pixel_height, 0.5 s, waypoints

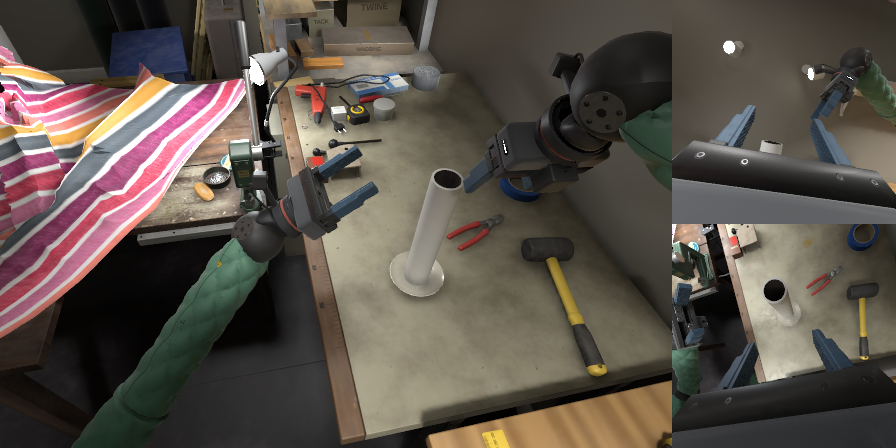R 234 358 389, -10 90 41, 99 4 15, 76. L 50 409 461, 81 -55 20, 24 0 -97, 77. Camera 761, 2 76 65, 100 -3 0

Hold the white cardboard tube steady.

R498180402500500500500 L360171352500500500500
